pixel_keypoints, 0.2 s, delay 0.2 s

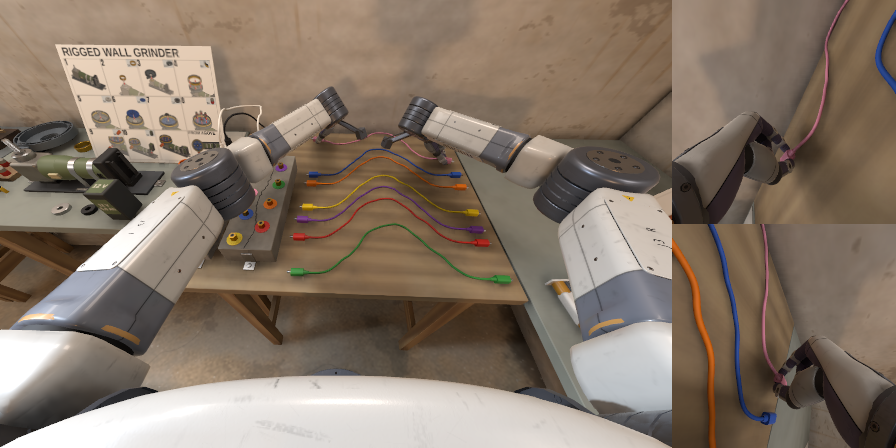R 328 -201 683, 62 61 50, 28 -76 58, 3, tips 14 33 124, 16 59 125, 7 44 64, -10 41 57, -21 41 52. L -53 -289 750, -41 34 85, -28 84 -47, 3, tips 14 -34 124, 16 -59 125, 7 -44 64, -10 -41 57, -21 -41 52. Base. Head 0 52. Camera 436, 0 -62 -78

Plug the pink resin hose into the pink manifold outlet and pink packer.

R594331449611386458611382450t501505499i501494498m500500500r499502500l500501500 L498308452482356462483352456t502494499i501506499m500499500r499498500l500500500 B500500500 E499500
